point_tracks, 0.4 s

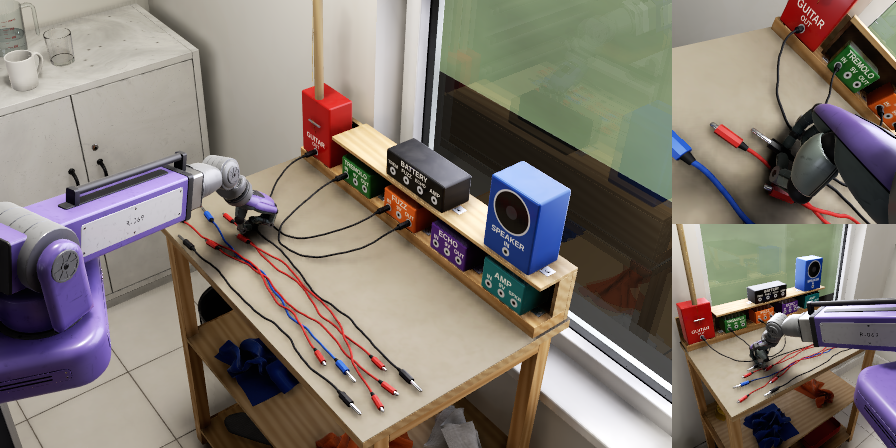R -189 15 1985, -11 82 57, 76 -30 58, 0, tips 18 35 104, 19 56 102, 6 33 74, -8 29 67, -17 31 60. Base. Camera 2053, 0 -80 -61
0: (255.7, 185.7, 1.917)
1: (249.4, 230.8, 1.979)
2: (256.4, 228.1, 1.991)
3: (0.018, 0.035, 0.104)
4: (0.019, 0.056, 0.102)
5: (0.006, 0.033, 0.074)
6: (-0.008, 0.029, 0.067)
7: (-0.017, 0.031, 0.060)
base: (0.000, 0.000, 0.000)

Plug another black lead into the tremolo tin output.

0: (259.8, 177.5, 1.893)
1: (253.0, 222.5, 1.958)
2: (260.6, 220.2, 1.969)
3: (0.019, 0.051, 0.095)
4: (0.022, 0.043, 0.095)
5: (0.008, 0.032, 0.068)
6: (-0.008, 0.029, 0.062)
7: (-0.017, 0.031, 0.055)
